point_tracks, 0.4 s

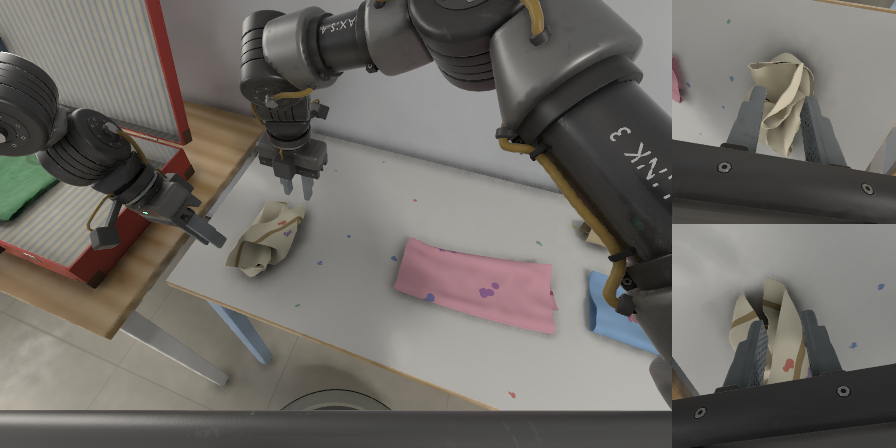R -74 -66 635, 0 57 82, 94 28 -20, 31. L -209 23 541, 48 56 67, -77 -9 63, 32. Base. Head 0 55. Camera 567, 0 -57 -82
0: (290.0, 141.6, 0.537)
1: (285.3, 186.0, 0.641)
2: (309.2, 192.8, 0.630)
10: (146.9, 192.1, 0.460)
11: (201.7, 235.2, 0.557)
12: (218.2, 239.0, 0.524)
base: (0.000, 0.000, 0.000)
head: (0.001, 0.961)

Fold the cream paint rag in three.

0: (293.8, 150.1, 0.556)
1: (289.9, 192.3, 0.658)
2: (310.4, 198.2, 0.649)
10: (146.0, 215.0, 0.462)
11: (207.4, 241.6, 0.566)
12: (219.1, 250.5, 0.537)
